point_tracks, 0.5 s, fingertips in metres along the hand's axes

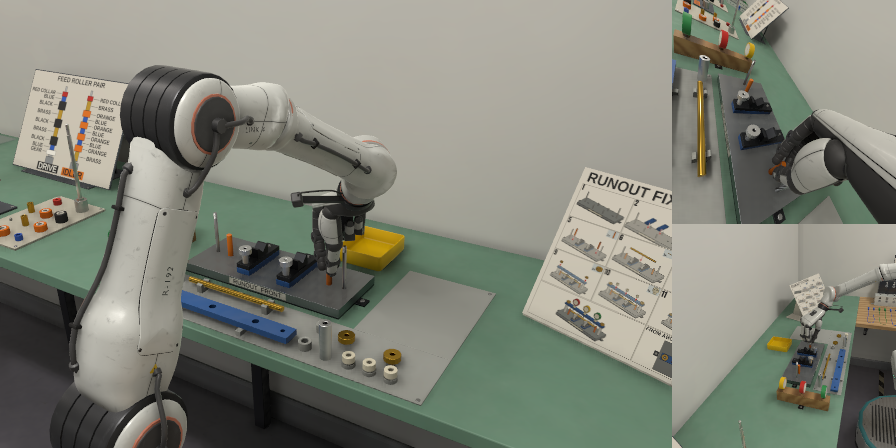R -12 79 1263, -2 89 45, -26 -44 86, 0, tips 21 57 177, 34 78 178, 9 78 178, -14 60 81, -31 59 73. Base. Camera 651, 0 -91 -42
0: (330.2, 208.1, 1.209)
1: (330.4, 265.4, 1.255)
2: (327.8, 260.3, 1.272)
3 thumb: (0.021, 0.057, 0.177)
4 index: (0.034, 0.078, 0.178)
5 middle: (0.009, 0.078, 0.178)
6 ring: (-0.014, 0.060, 0.081)
7 little: (-0.031, 0.059, 0.073)
base: (0.000, 0.000, 0.000)

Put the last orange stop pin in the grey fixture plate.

0: (330.1, 208.2, 1.209)
1: (331.3, 267.3, 1.248)
2: (326.9, 258.5, 1.278)
3 thumb: (0.021, 0.049, 0.177)
4 index: (0.034, 0.084, 0.178)
5 middle: (0.009, 0.085, 0.178)
6 ring: (-0.014, 0.057, 0.094)
7 little: (-0.030, 0.056, 0.084)
